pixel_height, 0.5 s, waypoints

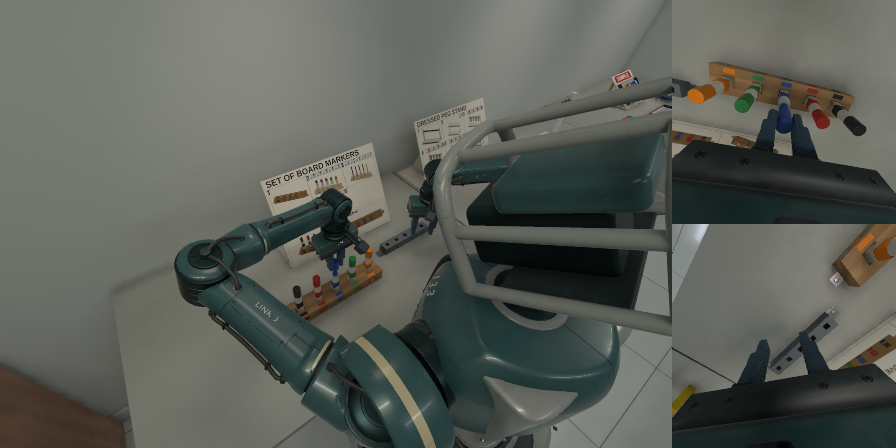R 265 670 643, 0 100 -1, -100 0 2, 42. L -3 650 499, 0 100 0, -83 0 -56, 20. Base. Camera 811, 0 71 71, 100 0 0

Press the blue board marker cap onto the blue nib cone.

R421229141500500500500 L334264152500500500494 B500500500
